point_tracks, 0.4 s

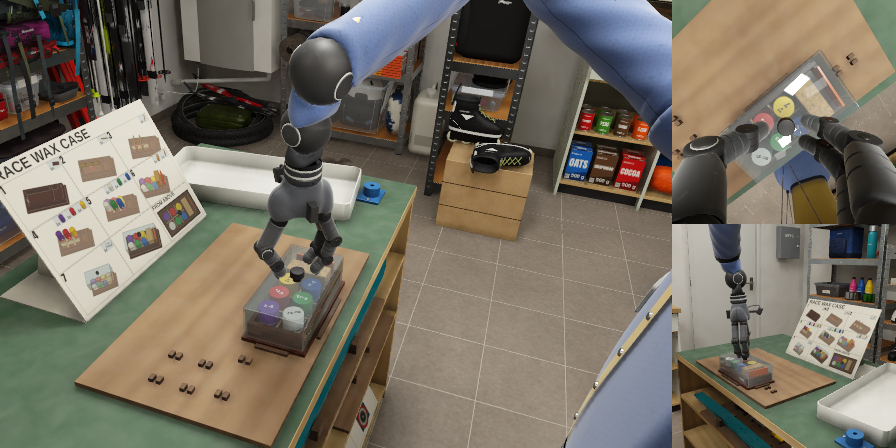R -70 69 994, -10 80 59, 87 -21 44, 39, tips 0 -31 176, 15 31 178, -15 31 178. Camera 687, 6 -86 -51
0: (299.4, 205.9, 0.924)
1: (279.8, 266.2, 0.981)
2: (310.4, 257.9, 1.007)
3: (0.000, -0.031, 0.176)
4: (0.015, 0.031, 0.178)
5: (-0.015, 0.031, 0.178)

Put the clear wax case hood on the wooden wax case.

0: (323.2, 182.7, 0.874)
1: (288.4, 241.9, 0.936)
2: (328.1, 229.0, 0.978)
3: (0.000, -0.042, 0.176)
4: (0.015, 0.041, 0.178)
5: (-0.015, 0.040, 0.178)
